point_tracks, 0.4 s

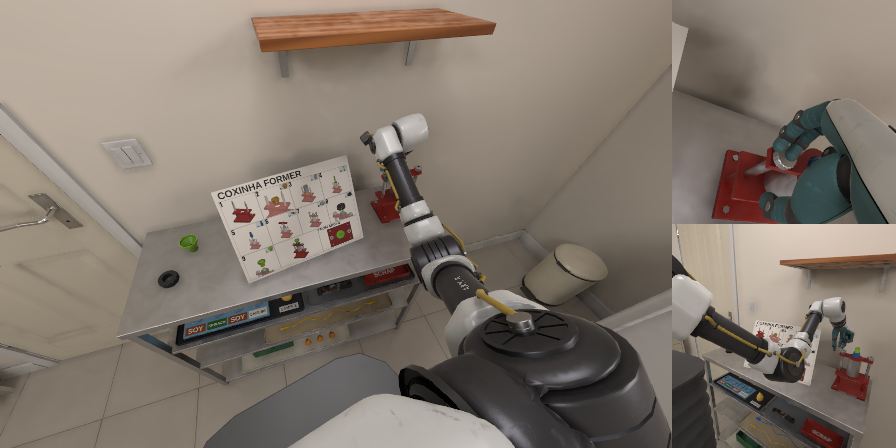R 163 -168 792, 0 66 75, 1 -75 66, 39, tips 15 20 124, 24 75 125, 6 74 126, -10 40 66, -22 39 60. Base. Head -27 48. Camera 698, 0 -67 -75
0: (390.9, 138.0, 0.703)
1: (385.9, 177.5, 0.773)
2: (383.6, 166.6, 0.812)
3: (0.015, 0.020, 0.124)
4: (0.024, 0.075, 0.125)
5: (0.006, 0.074, 0.126)
6: (-0.010, 0.040, 0.066)
7: (-0.022, 0.039, 0.060)
base: (0.000, 0.000, 0.000)
head: (-0.471, 0.838)

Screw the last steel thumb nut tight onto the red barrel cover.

0: (392.4, 135.7, 0.715)
1: (389.7, 174.7, 0.785)
2: (382.4, 164.5, 0.823)
4: (0.024, 0.074, 0.125)
5: (0.007, 0.074, 0.125)
7: (-0.021, 0.039, 0.060)
